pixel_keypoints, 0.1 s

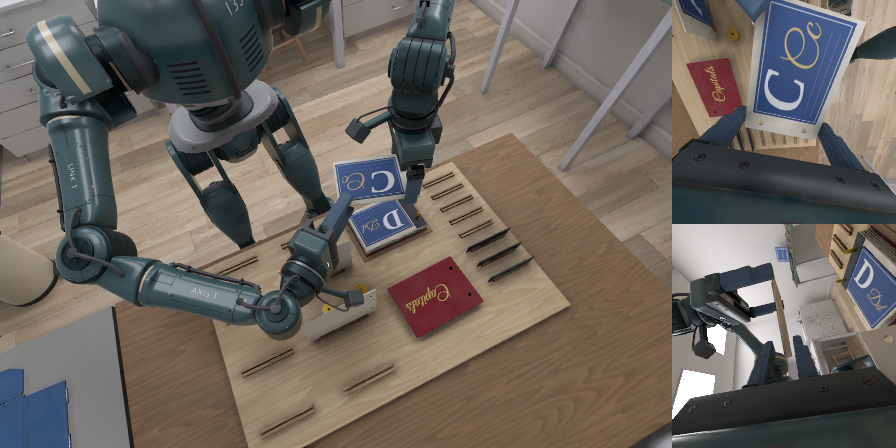R 16 -30 607, 47 -78 41, 7 50 86, 26. L 118 -90 628, 7 51 86, -11 -85 51, 99. Base. Camera 700, -8 -50 -86

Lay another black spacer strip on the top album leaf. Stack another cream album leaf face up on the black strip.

R460584467497482477499505477 L573344500560385498574461503 B500500500
